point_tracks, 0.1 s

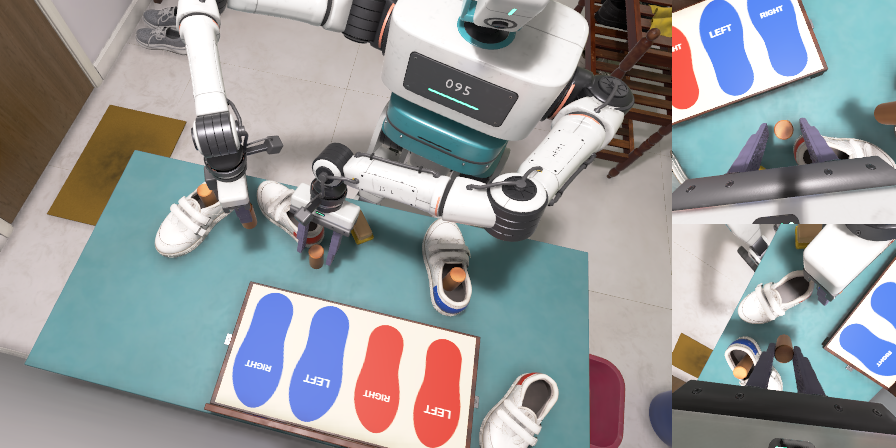R -191 -32 893, -3 41 91, 20 90 -39, 32. L -44 62 944, -16 64 75, -91 -39 14, 58. Base. Camera 961, 3 -41 -91
0: (232.8, 179.2, 0.784)
1: (242.1, 196.9, 0.904)
2: (244.9, 219.1, 0.883)
10: (322.3, 215.4, 0.854)
11: (299.1, 244.0, 0.950)
12: (331.1, 258.2, 0.939)
base: (0.000, 0.000, 0.000)

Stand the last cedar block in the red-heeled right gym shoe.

0: (232.9, 179.1, 0.784)
1: (243.0, 203.6, 0.897)
2: (244.1, 212.2, 0.889)
10: (322.3, 215.7, 0.856)
11: (307.2, 247.8, 0.948)
12: (322.9, 254.7, 0.943)
